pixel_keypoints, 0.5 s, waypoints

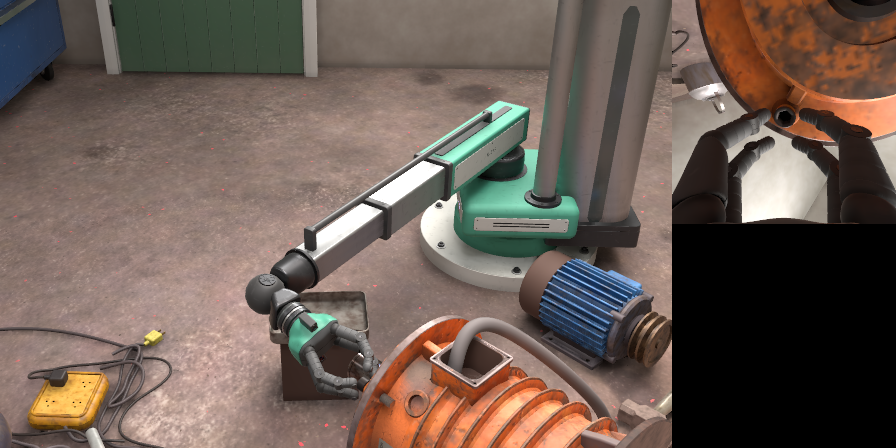R 39 253 1306, 68 51 -53, 73 -59 36, 31, tips 19 -22 146, 18 25 146, -18 16 145, -18 -19 146. Camera 1184, -1 -86 -51

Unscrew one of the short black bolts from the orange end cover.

R470672496512755513523724485t500500500i500498500m500506502r500498500
